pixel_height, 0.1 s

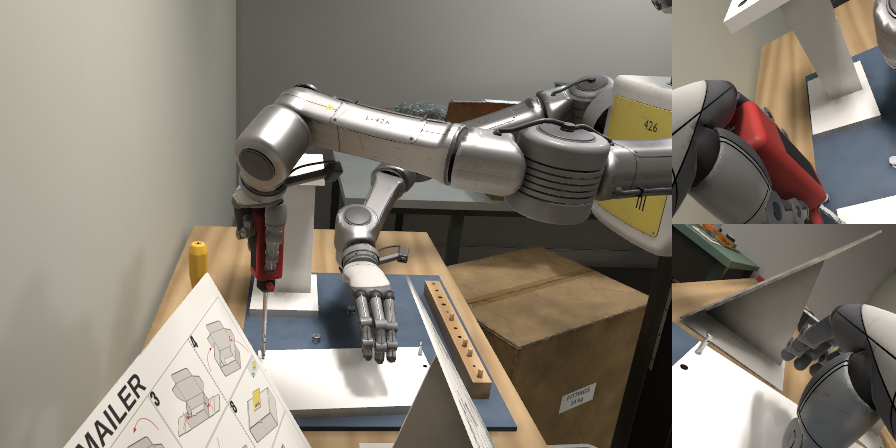R 96 525 848, 5 88 -47, 11 -47 -88, 99, tips 9 -7 132, 25 109 135, 7 108 136, -11 109 131. L -85 385 874, 5 100 4, 37 2 -93, 35, tips 14 -24 133, 24 -76 136, 6 -76 135, -11 -47 60. Base. Camera 590, 2 35 94, 100 -6 0

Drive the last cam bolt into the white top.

R377356055496500499505t498489497m500500500r500500500 L265258201500500500485t511452479i499526492m499525488r500500500 B500500500
